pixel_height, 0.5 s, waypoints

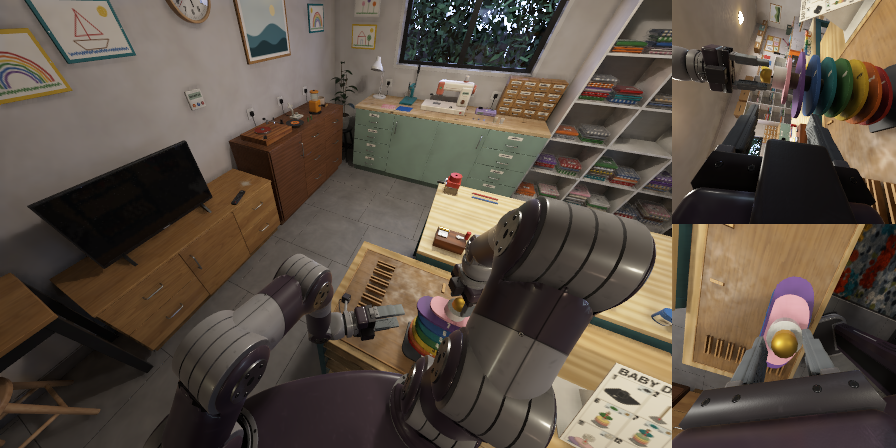R 348 587 298, 15 99 -1, 6 -2 -100, 50. L 174 643 284, 99 1 15, -1 100 -1, 70. Base. Camera 943, 0 69 72, 100 0 0

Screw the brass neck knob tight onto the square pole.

R460302354497465518500 L395315300 B500500500
